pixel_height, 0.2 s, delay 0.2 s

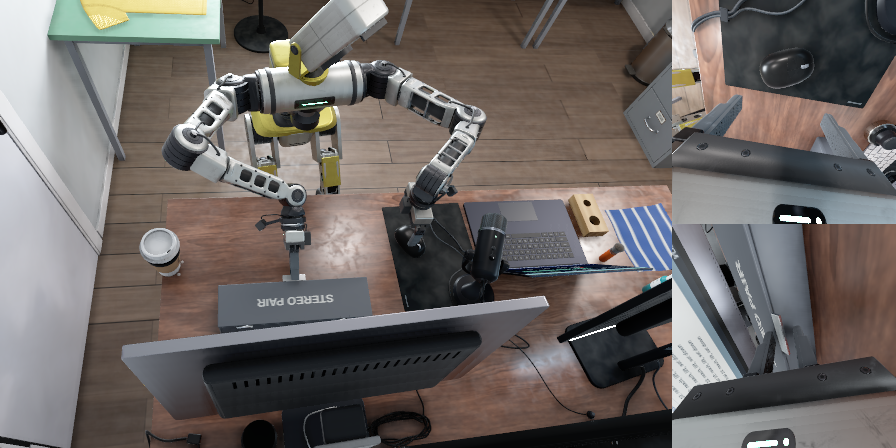R 32 1142 489, 9 58 -81, -7 82 57, 26. L 338 1084 633, 0 100 0, 10 0 -100, 110. Base. Camera 1216, 11 86 49, 99 -12 0

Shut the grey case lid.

R285246125514501501570 L408222132 B500500500
